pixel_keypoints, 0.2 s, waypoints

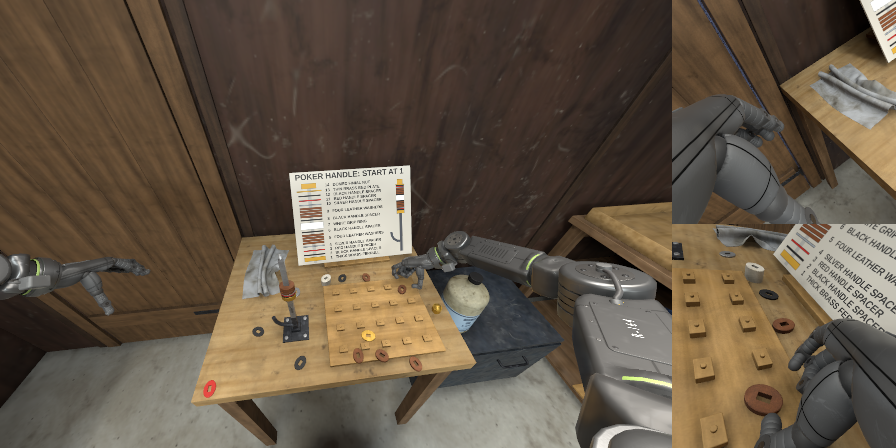R 215 189 709, -28 91 30, -81 -39 45, 27, tips 13 12 91, 13 67 91, 5 36 62, -8 34 56, -18 33 50. L -458 143 493, 34 75 57, -5 62 -78, 81, tips 13 10 103, 18 -89 104, 3 -90 105, -11 -90 102, -24 -88 86. Base. Camera 621, 0 -78 -62

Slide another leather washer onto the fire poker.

R579543505571597508560588502t500504499i500496499m500501499r500500499l500500499 L238541499273627500309569500 B500500500
